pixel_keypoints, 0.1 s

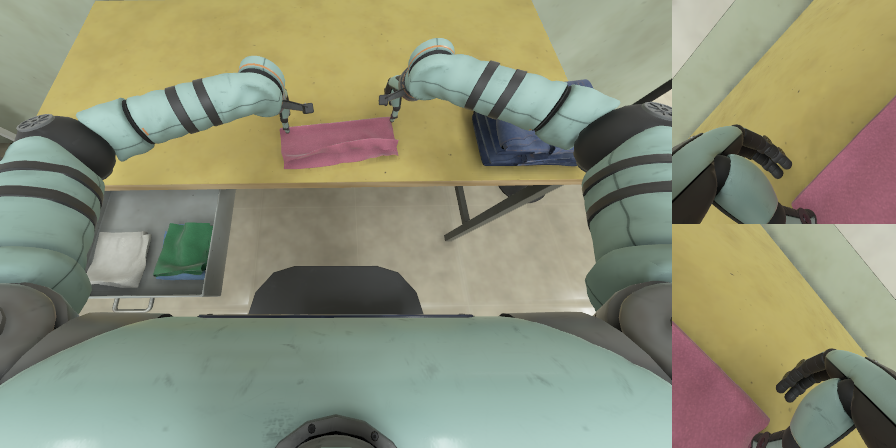R 144 -303 597, 0 33 94, -12 -94 32, 43, tips 13 12 104, 18 67 105, 4 67 105. L -129 -270 586, 0 32 95, 12 94 -32, 43, tips 12 -12 104, 18 -67 105, 3 -67 105. Base. Head 0 63. Camera 1322, 0 -32 -95

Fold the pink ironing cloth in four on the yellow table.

R567271478555352483551319485t500495500i500504500m500504500 L437290478451370482449337485t500505500i500496500m500496500 B500500500 E500499
